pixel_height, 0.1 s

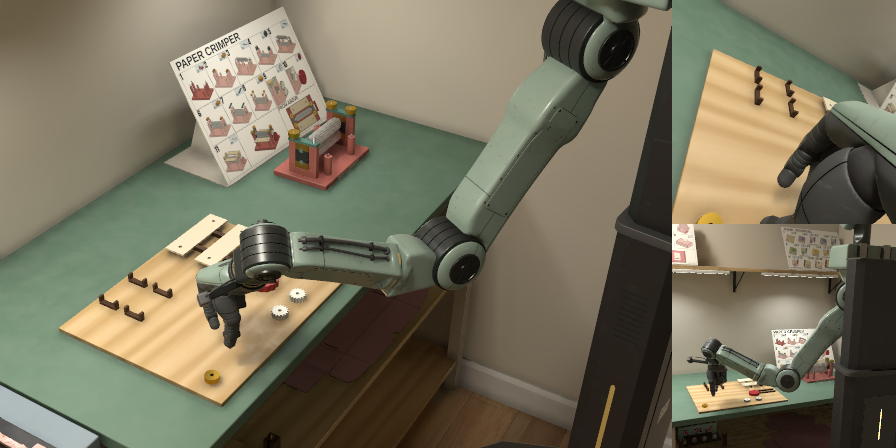R -166 1016 1209, 0 100 1, -54 -1 84, 19, tips 19 30 149, 20 83 150, 8 52 90, -13 49 79. Base. Camera 1099, 1 55 83, 100 -3 0

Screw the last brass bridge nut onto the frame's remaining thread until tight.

R215343078499496500501t500500500i499500500m500500500r500500500 B500500500
